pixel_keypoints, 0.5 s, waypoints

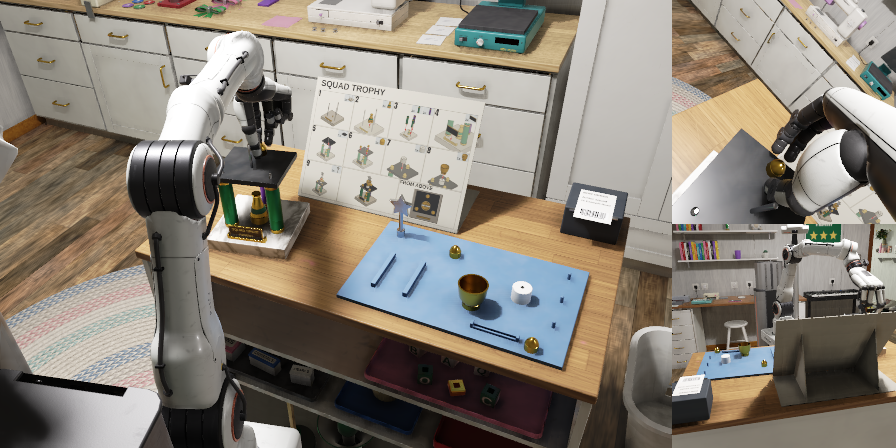R -173 -182 1385, 5 80 60, 14 -60 79, 34, tips 21 39 177, 34 94 178, 9 94 178, -14 57 91, -31 56 83. Base. Camera 1650, -5 -80 -59

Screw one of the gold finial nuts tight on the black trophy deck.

R415300496422383493424363498t500500499i500500500m500500500r500500502l500500501 B499500500
